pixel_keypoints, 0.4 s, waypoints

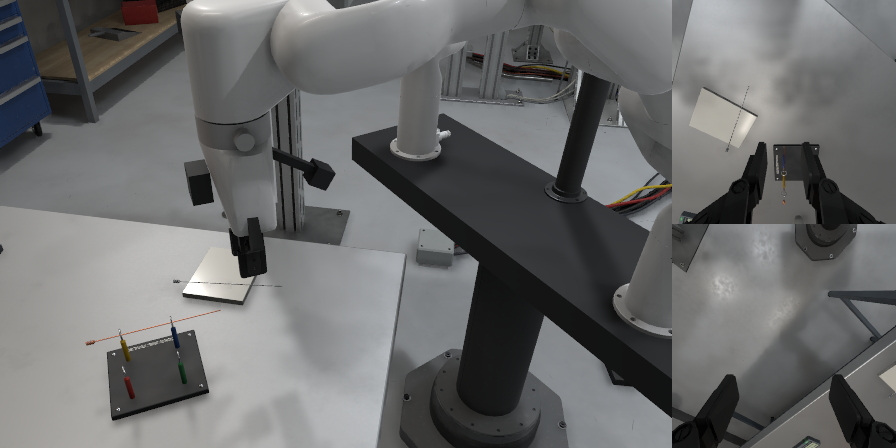R -214 -269 1027, 0 82 58, 50 50 -71, 89. L -106 28 676, 0 82 58, 35 54 -76, 36. Camera 553, 0 -82 -58

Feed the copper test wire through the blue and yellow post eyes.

R373176500 L404390494421545495409505495
